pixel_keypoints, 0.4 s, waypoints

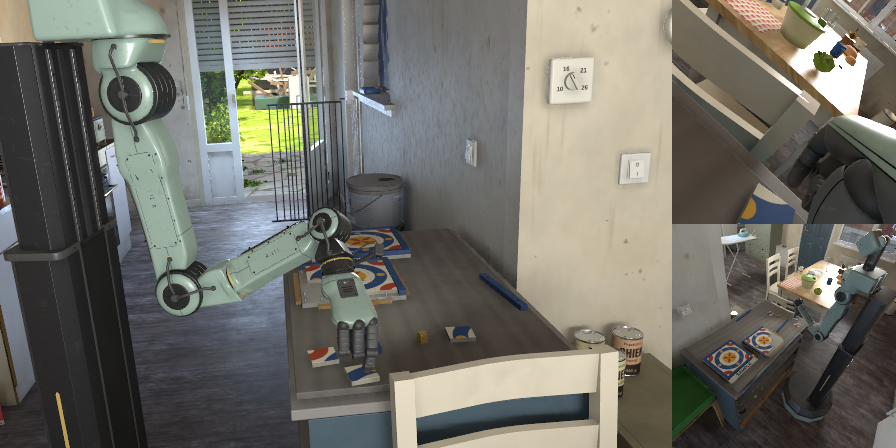R 47 257 1153, 4 96 28, 25 26 -93, 37, tips 20 18 137, 20 95 139, 8 52 90, -14 49 80. Base. Camera 617, -5 -96 -27

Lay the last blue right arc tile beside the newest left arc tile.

R522632508520710504529729509t500501499i500499499m500500500r500500499 B500500500
